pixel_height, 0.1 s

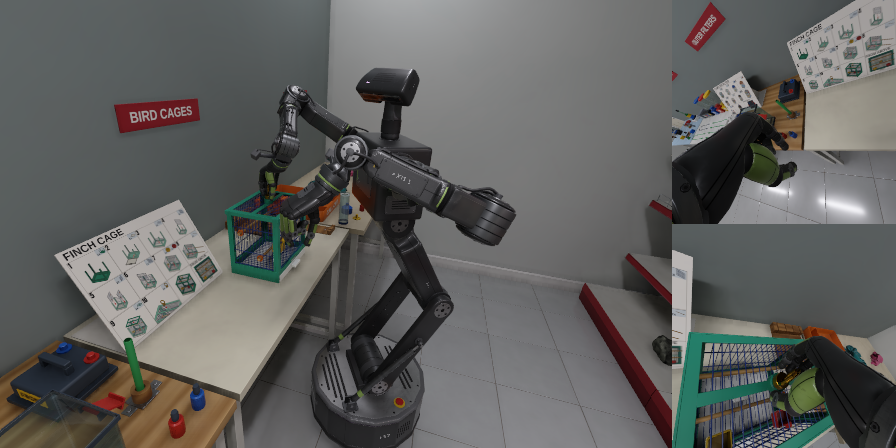R -226 409 1151, -5 100 -1, -59 -3 81, 36, tips 15 22 124, 21 72 126, 4 72 125, -13 73 121, -28 75 109. L -65 339 659, 1 100 0, 98 -1 22, 10, tips 15 -29 125, 15 -64 126, 6 -43 74, -9 -40 66, -22 -39 60. Base. Camera 691, 2 41 91, 100 -5 0

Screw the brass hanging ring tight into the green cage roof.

R267193283502449500507t500497500i500504500m500503500r500504500l501503500 L298240353500500500499t500501500i500500500m500500500r500500500l500500500 B500500500
